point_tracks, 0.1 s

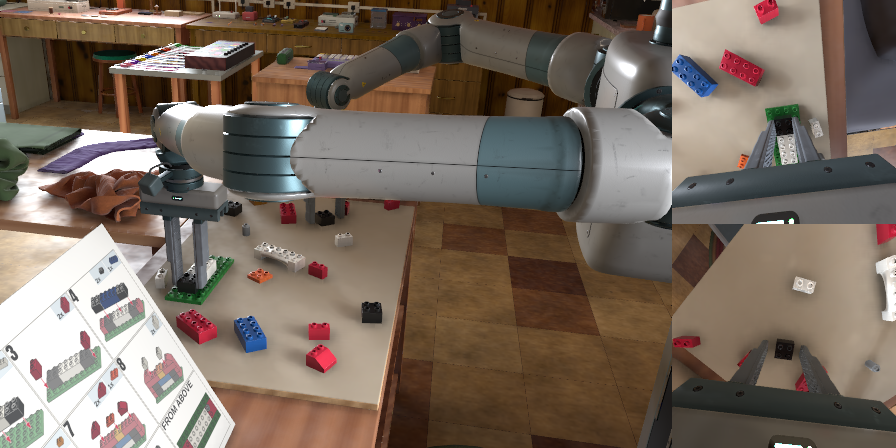R -23 -21 1397, -4 91 41, -88 16 -44, 58. L -243 89 1106, -3 91 41, -98 -11 17, 30. Base. Camera 580, 3 -91 -41
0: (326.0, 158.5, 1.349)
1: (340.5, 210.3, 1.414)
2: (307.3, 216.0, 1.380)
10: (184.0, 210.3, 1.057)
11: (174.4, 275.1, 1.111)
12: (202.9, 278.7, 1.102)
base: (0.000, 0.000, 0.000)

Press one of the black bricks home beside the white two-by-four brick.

0: (325.7, 158.7, 1.349)
1: (340.3, 210.4, 1.415)
2: (307.1, 216.2, 1.380)
10: (185.8, 218.0, 1.063)
11: (178.7, 282.4, 1.115)
12: (201.5, 285.4, 1.108)
